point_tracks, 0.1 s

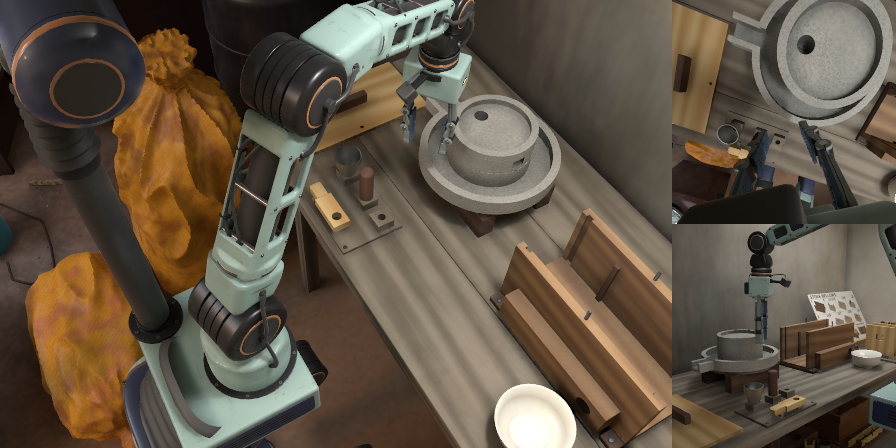R 164 -157 1196, 1 58 82, 90 35 -26, 54. Base. Camera 1070, -2 -59 -81
0: (433.2, 86.3, 1.097)
1: (406.9, 129.4, 1.205)
2: (445.4, 142.3, 1.186)
base: (0.000, 0.000, 0.000)

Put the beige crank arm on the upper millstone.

0: (409.8, 90.5, 1.096)
1: (384.4, 135.8, 1.200)
2: (424.6, 144.0, 1.187)
